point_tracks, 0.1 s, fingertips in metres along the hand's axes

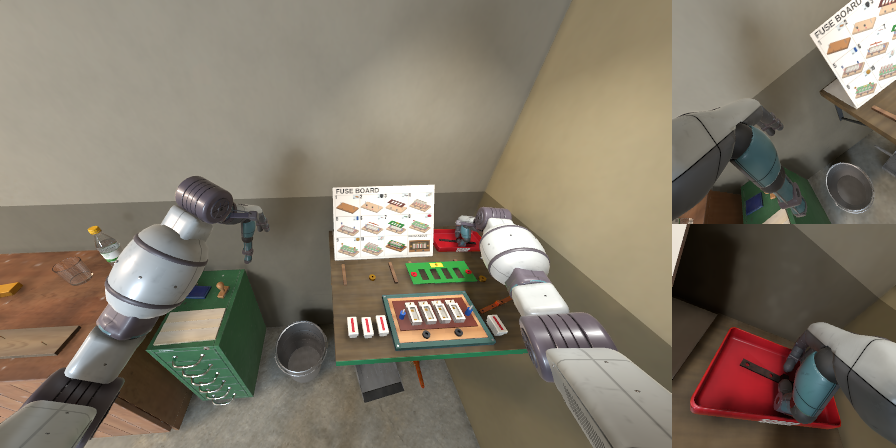R 552 72 1009, 1 75 66, 24 -64 73, 6, tips 24 39 133, 26 77 135, 8 54 93. L -251 55 708, 0 80 61, -8 60 -79, 119, tips 21 13 152, 30 -130 154, 6 -130 154. Base. Camera 683, 0 -80 -61
0: (467.5, 218.7, 0.930)
1: (457.9, 241.1, 1.000)
2: (457.0, 237.1, 1.019)
3 thumb: (0.024, 0.039, 0.133)
4 index: (0.026, 0.077, 0.135)
5 middle: (0.008, 0.054, 0.093)
10: (246.5, 208.8, 0.635)
11: (247.0, 256.3, 0.653)
12: (262.9, 226.8, 0.763)
13 thumb: (0.021, 0.013, 0.152)
14 index: (0.030, -0.130, 0.154)
15 middle: (0.006, -0.130, 0.154)
base: (0.000, 0.000, 0.000)

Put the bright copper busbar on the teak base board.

0: (470.5, 213.2, 0.910)
1: (460.6, 236.7, 0.978)
2: (459.4, 232.2, 0.999)
3 thumb: (0.024, 0.037, 0.133)
4 index: (0.026, 0.080, 0.135)
10: (246.4, 208.7, 0.635)
11: (246.9, 256.3, 0.653)
12: (262.8, 226.8, 0.763)
